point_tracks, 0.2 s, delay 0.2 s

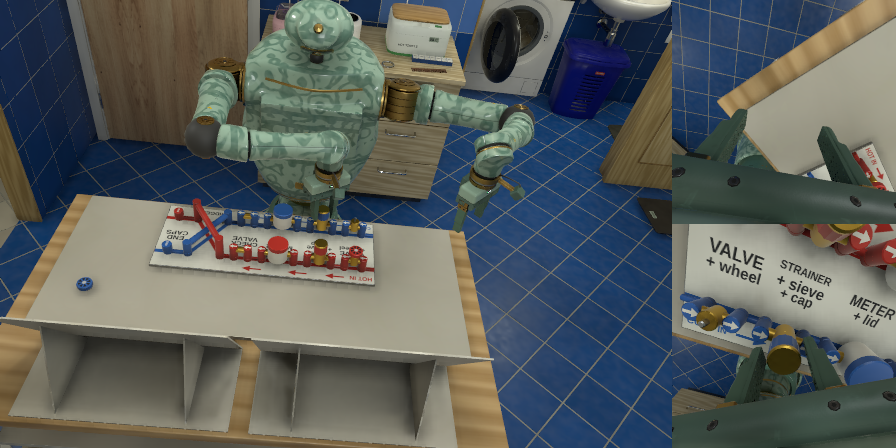R -33 -32 1419, -11 72 68, -85 29 -44, 43. L 329 -11 1341, -10 72 68, -73 42 -55, 79. Base. Camera 1045, 11 -72 -68
0: (326.7, 175.2, 1.337)
1: (332.7, 207.6, 1.433)
2: (311.9, 214.4, 1.405)
10: (481.3, 180.8, 1.259)
11: (455.4, 226.8, 1.314)
12: (479.1, 210.3, 1.369)
base: (0.000, 0.000, 0.000)

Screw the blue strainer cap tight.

0: (326.7, 175.5, 1.336)
1: (324.0, 203.3, 1.442)
2: (320.7, 219.2, 1.396)
10: (481.4, 180.7, 1.259)
11: (455.5, 226.7, 1.314)
12: (479.1, 210.2, 1.369)
